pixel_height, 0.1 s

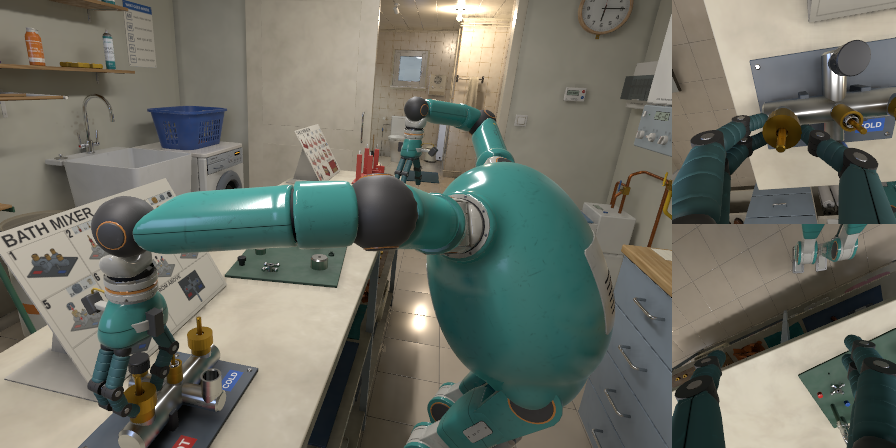R 245 300 1287, 0 100 1, -58 1 -82, 126, tips 0 -75 146, 12 74 147, -12 74 147. L -243 406 452, -2 100 -3, 41 3 91, 31, tips 0 24 145, 12 -25 146, -12 -24 146. Base. Camera 501, 1 33 95, 100 -5 0

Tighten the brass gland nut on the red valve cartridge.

R407184201 L141392094501557500485t500478491i500518494m500518494 B500500500
